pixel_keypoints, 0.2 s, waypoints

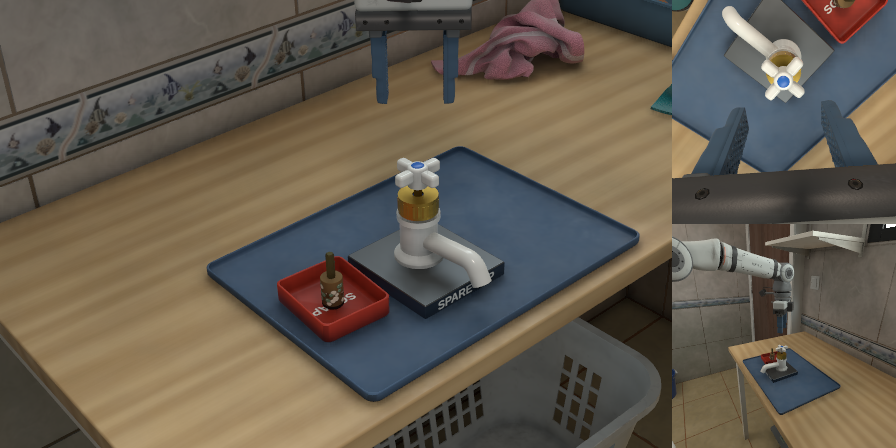R 81 -137 1072, 6 84 55, -99 -1 12, 56. Camera 698, -6 -84 -54

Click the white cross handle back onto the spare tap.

done
